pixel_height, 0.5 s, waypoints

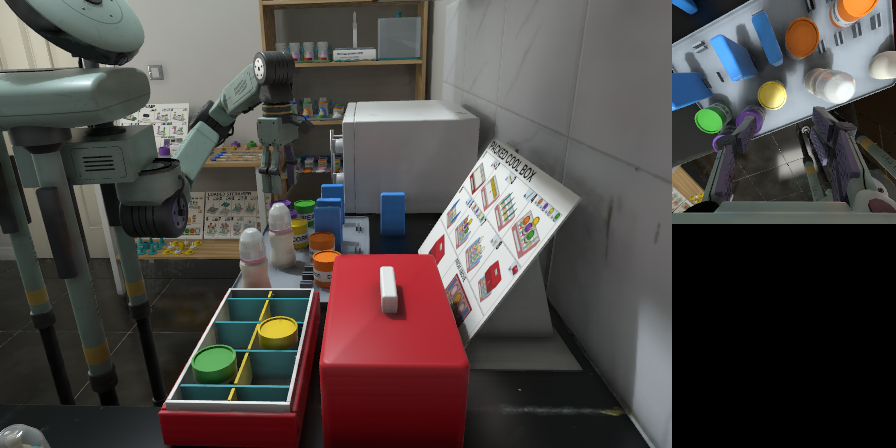R -131 281 1027, 0 100 -1, -45 -1 -89, 70. Base. Camera 451, -1 35 94, 100 3 0

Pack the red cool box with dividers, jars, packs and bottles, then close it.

R283191121501507500500 B500500500
